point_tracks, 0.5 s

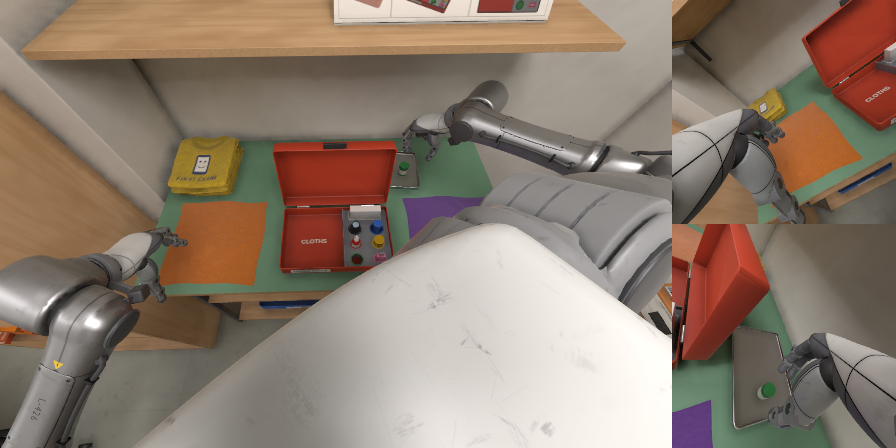R 250 -219 785, 7 47 88, -74 -57 36, 53, tips 13 17 135, 26 85 136, 7 85 136, -11 44 71. L -349 94 549, 0 51 86, 7 86 -51, 104, tips 9 10 133, 25 -112 135, 6 -113 135, -11 -113 131. Base. Head -40 60. Camera 712, 0 -50 -86
0: (427.0, 118.4, 0.679)
1: (427.7, 156.7, 0.772)
2: (407.3, 145.7, 0.798)
3: (0.013, 0.017, 0.135)
4: (0.026, 0.085, 0.136)
5: (0.007, 0.085, 0.136)
6: (-0.011, 0.044, 0.071)
10: (132.3, 242.3, 0.445)
11: (162.8, 296.5, 0.518)
12: (177.7, 241.2, 0.580)
13: (0.009, 0.010, 0.133)
14: (0.025, -0.112, 0.135)
15: (0.006, -0.113, 0.135)
16: (-0.011, -0.113, 0.131)
base: (0.000, 0.000, 0.000)
head: (-0.695, 1.040)

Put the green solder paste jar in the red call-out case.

0: (423.6, 112.9, 0.710)
1: (425.0, 148.8, 0.807)
2: (402.1, 143.0, 0.822)
3: (0.013, 0.016, 0.135)
4: (0.025, 0.085, 0.136)
5: (0.007, 0.086, 0.136)
